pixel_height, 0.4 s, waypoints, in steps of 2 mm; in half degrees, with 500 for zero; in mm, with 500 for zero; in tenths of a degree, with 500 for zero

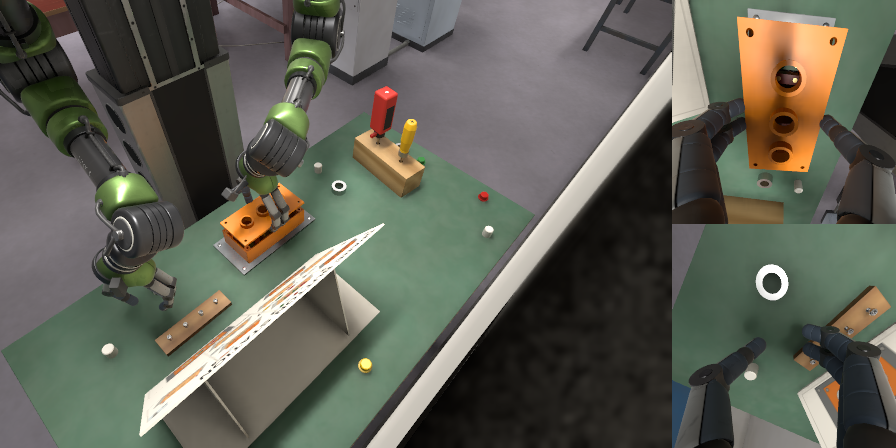R -316 692 335, 0 100 0, 100 0 5, 40, tips 0 -29 145, 12 28 146, -12 28 146. L -122 671 544, 0 100 -1, -73 1 68, 79, tips 0 48 145, 12 -48 147, -12 -48 147. Base. Camera 1604, 5 79 61, 100 -6 0

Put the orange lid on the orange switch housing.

R147298456500500500501t500499500i500500500m500500500 L262214458500500500485t500488500i500510500m500510500 B500500500
